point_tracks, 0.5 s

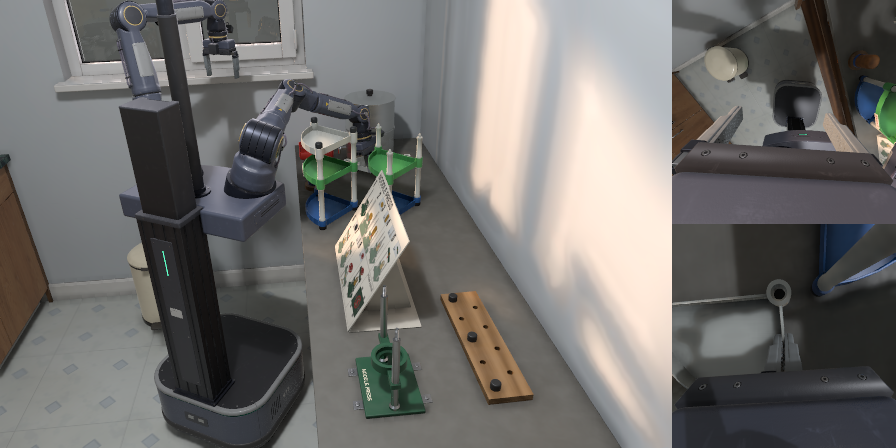R 139 -218 2169, 24 91 33, -60 41 -69, 2. L -417 -554 2012, 3 87 49, 91 18 -37, 110. Base. Camera 936, -3 -87 -49
0: (363.5, 139.1, 2.129)
1: (371.6, 167.3, 2.177)
2: (368.5, 169.1, 2.162)
10: (217.4, 38.9, 1.953)
11: (236.8, 74.0, 1.988)
12: (207.2, 71.4, 2.036)
base: (0.000, 0.000, 0.000)

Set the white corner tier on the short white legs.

0: (367.4, 110.5, 2.044)
1: (374.3, 140.2, 2.100)
2: (372.2, 141.9, 2.084)
10: (217.3, 38.9, 1.953)
11: (236.6, 74.0, 1.988)
12: (207.1, 71.3, 2.035)
